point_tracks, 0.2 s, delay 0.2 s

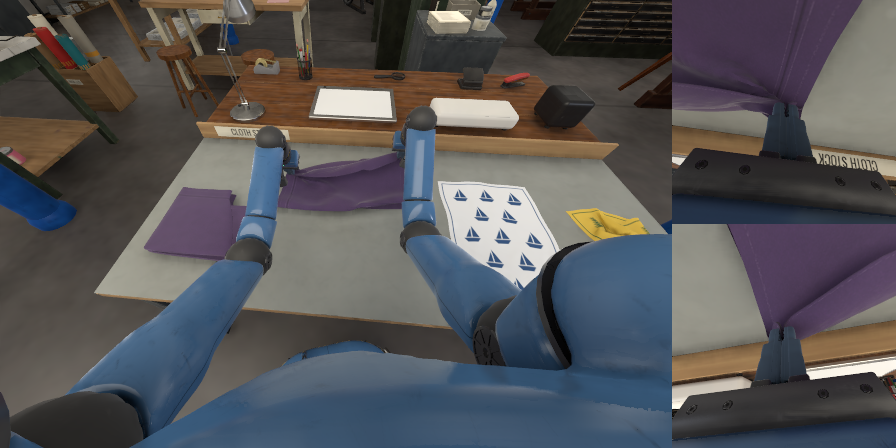R 239 -259 825, 5 8 100, -100 -8 5, 4. L -166 -199 825, 4 11 99, -100 -8 5, 3. Base. Head -11 55. Camera 1462, 0 -57 -82
0: (409.2, 137.7, 0.706)
1: (403.3, 152.8, 0.824)
2: (396.7, 152.4, 0.826)
10: (280.7, 155.5, 0.706)
11: (286.8, 168.7, 0.826)
12: (292.9, 169.1, 0.825)
base: (0.000, 0.000, 0.000)
head: (-0.197, 0.962)

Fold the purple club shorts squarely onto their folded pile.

0: (406.3, 139.6, 0.743)
1: (400.8, 155.1, 0.861)
2: (395.0, 154.8, 0.862)
10: (282.5, 155.8, 0.727)
11: (288.3, 169.5, 0.847)
12: (293.8, 169.8, 0.846)
